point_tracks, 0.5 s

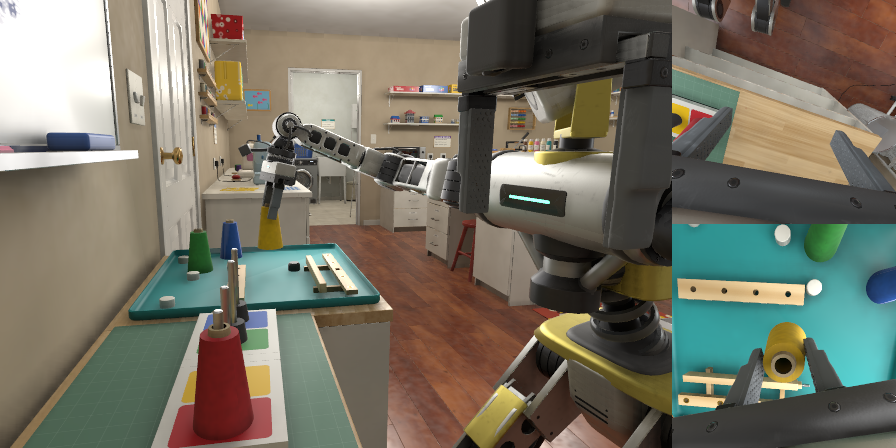R -161 -27 1012, -22 97 7, -46 -16 87, 43. L 122 -10 259, 0 98 18, 31 17 -94, 110. Base. Camera 304, 0 -98 -18
0: (278.3, 162.4, 1.003)
1: (272.2, 213.6, 0.984)
2: (263.8, 209.9, 1.039)
10: (552.0, -5.3, 0.238)
11: (637.8, 224.3, 0.198)
12: (469.6, 194.8, 0.320)
base: (0.000, 0.000, 0.000)

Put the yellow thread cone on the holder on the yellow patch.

0: (272.7, 145.0, 0.878)
1: (267.1, 203.1, 0.860)
2: (256.0, 200.3, 0.906)
10: (552.4, -5.3, 0.238)
11: (638.0, 224.4, 0.198)
12: (469.7, 194.8, 0.320)
